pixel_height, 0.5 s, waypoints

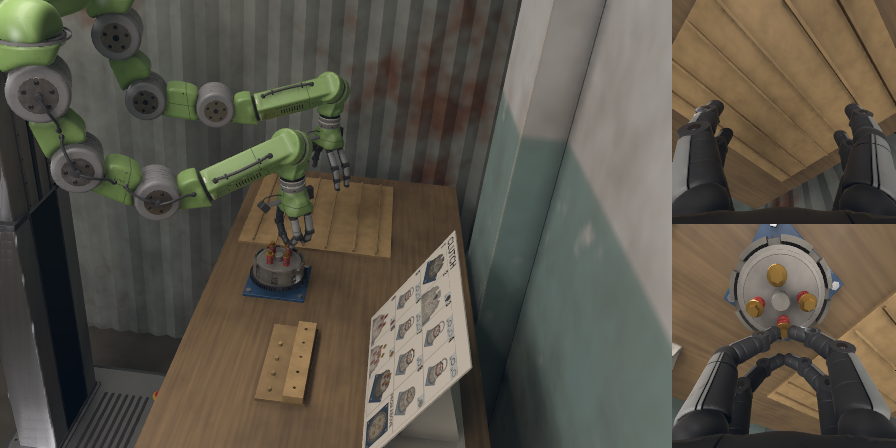R -32 874 1377, 8 100 6, -57 0 82, 6, tips 18 -10 146, 18 12 146, -18 6 145, -18 -6 145. L 35 854 1700, 0 100 0, -64 0 77, 126, tips 18 76 146, 18 -76 146, -18 -71 147, -18 72 147. Base. Camera 975, 4 51 86, 100 -8 0

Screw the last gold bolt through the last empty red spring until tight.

R294243100500629500494t500508497i500488495m500490495r500510495 L324173122t500500500i500499499m500500500r500500500 B500500500
